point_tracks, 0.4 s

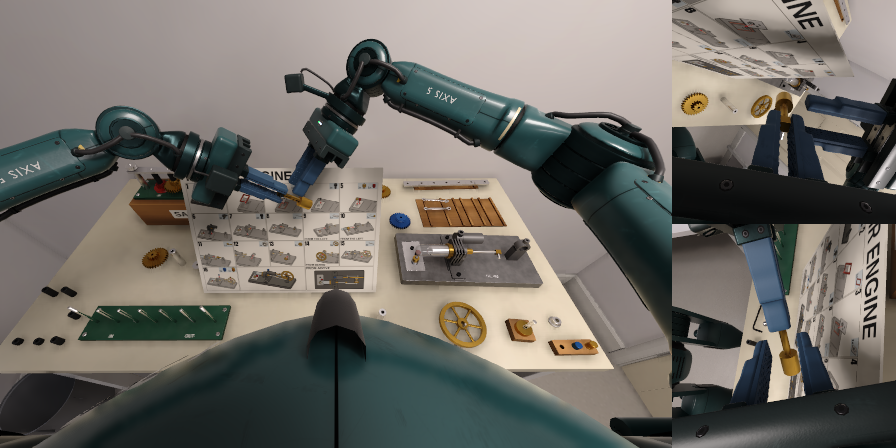R -66 -71 452, -56 74 37, -32 -61 73, 26. L -102 -56 448, 77 29 57, 56 -74 -38, 9. Base. Head 0 50. Camera 594, 0 -64 -77
0: (336.0, 122.5, 0.407)
1: (300.3, 189.2, 0.435)
2: (294.9, 176.4, 0.468)
10: (203.9, 162.1, 0.380)
11: (280.6, 184.6, 0.443)
12: (272.8, 197.6, 0.454)
base: (0.000, 0.000, 0.000)
head: (0.001, 0.874)

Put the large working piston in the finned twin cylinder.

0: (328.7, 134.8, 0.415)
1: (293.5, 199.2, 0.443)
2: (288.8, 185.9, 0.476)
10: (203.6, 162.6, 0.380)
11: (279.3, 187.0, 0.444)
12: (273.9, 196.0, 0.452)
